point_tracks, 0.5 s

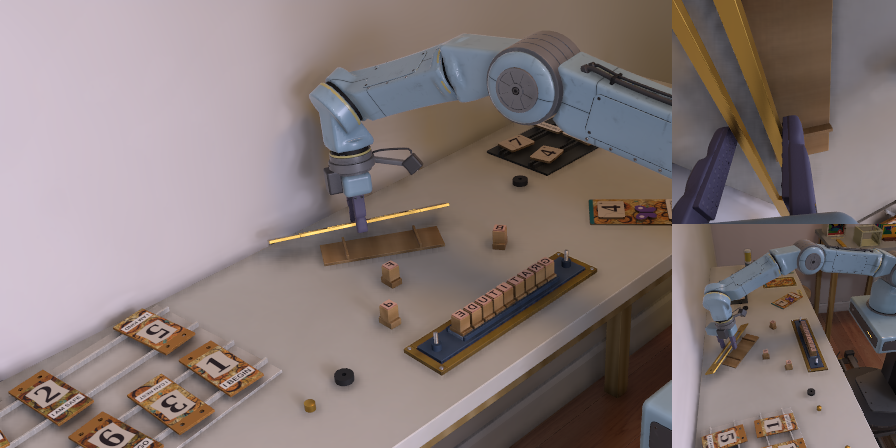R 38 -2 1494, 14 92 36, 19 33 -93, 37. Camera 788, -11 -86 -50
0: (349.0, 148.1, 1.451)
1: (355.8, 216.1, 1.520)
2: (363.8, 228.1, 1.467)

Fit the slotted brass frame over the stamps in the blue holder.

0: (357.5, 130.3, 1.416)
1: (365.2, 203.7, 1.471)
2: (368.7, 208.1, 1.453)
